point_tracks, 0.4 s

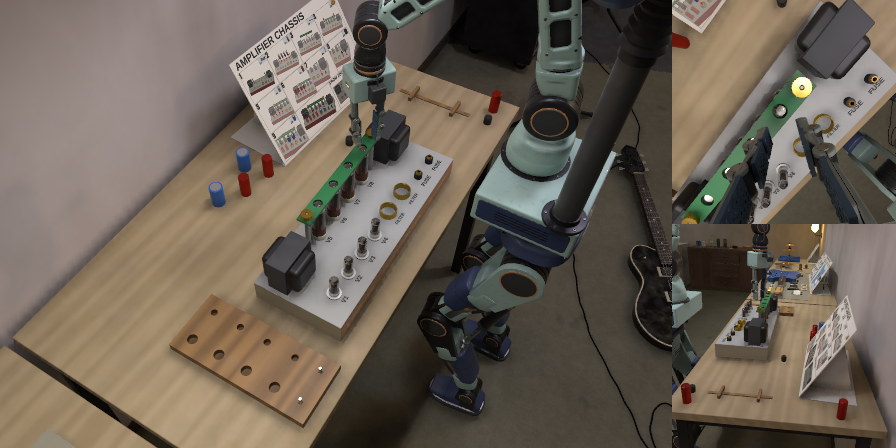R 68 -202 1402, 1 61 79, 92 -31 23, 33. Base. Camera 2040, 0 -62 -79
0: (367.4, 90.3, 1.307)
1: (354.6, 135.6, 1.395)
2: (376.4, 129.0, 1.408)
base: (0.000, 0.000, 0.000)

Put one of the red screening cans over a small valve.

0: (372.0, 67.9, 1.357)
1: (356.5, 113.2, 1.444)
2: (379.7, 105.0, 1.462)
